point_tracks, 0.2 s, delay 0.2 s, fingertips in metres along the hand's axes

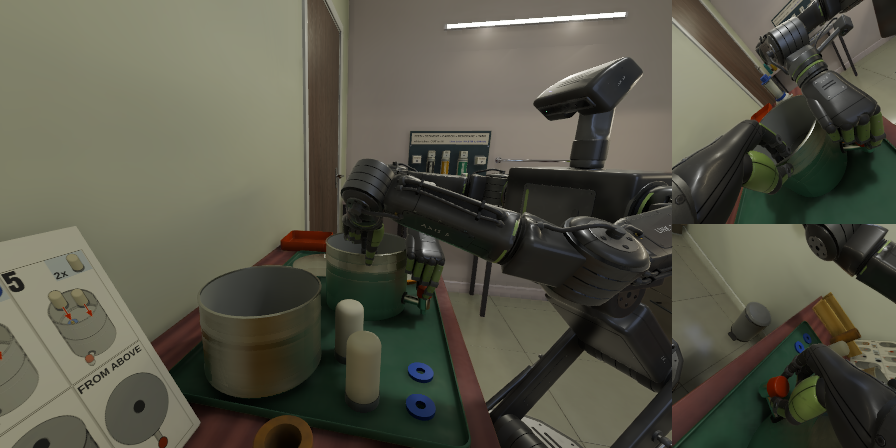R 191 144 659, -15 96 23, 4 24 -97, 14, tips 15 27 124, 15 67 125, 6 45 63, -10 43 55, -22 42 51. L 68 70 618, 0 88 47, -5 47 -88, 0, tips 15 -41 122, 24 -53 125, 6 -54 123, -10 -43 56, -22 -42 51. Base. Camera 359, 1 -97 -23
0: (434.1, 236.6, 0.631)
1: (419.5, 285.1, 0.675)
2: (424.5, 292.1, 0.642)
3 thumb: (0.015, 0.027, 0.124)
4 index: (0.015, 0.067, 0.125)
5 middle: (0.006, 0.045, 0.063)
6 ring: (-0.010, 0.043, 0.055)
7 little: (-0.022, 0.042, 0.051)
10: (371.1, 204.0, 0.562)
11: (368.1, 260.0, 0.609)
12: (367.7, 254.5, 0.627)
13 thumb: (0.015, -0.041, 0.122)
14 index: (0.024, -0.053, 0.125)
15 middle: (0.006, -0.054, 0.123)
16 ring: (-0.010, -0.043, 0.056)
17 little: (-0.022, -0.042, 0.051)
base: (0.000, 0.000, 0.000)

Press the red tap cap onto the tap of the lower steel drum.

0: (433.1, 243.9, 0.634)
1: (419.7, 292.9, 0.673)
2: (422.6, 297.3, 0.653)
3 thumb: (0.018, 0.059, 0.112)
4 index: (0.020, 0.037, 0.113)
5 middle: (0.006, 0.045, 0.062)
6 ring: (-0.011, 0.043, 0.055)
10: (371.2, 204.6, 0.562)
11: (368.2, 260.5, 0.609)
12: (367.8, 254.9, 0.627)
13 thumb: (0.021, -0.074, 0.103)
14 index: (0.018, -0.030, 0.112)
15 middle: (0.005, -0.038, 0.113)
16 ring: (-0.011, -0.043, 0.055)
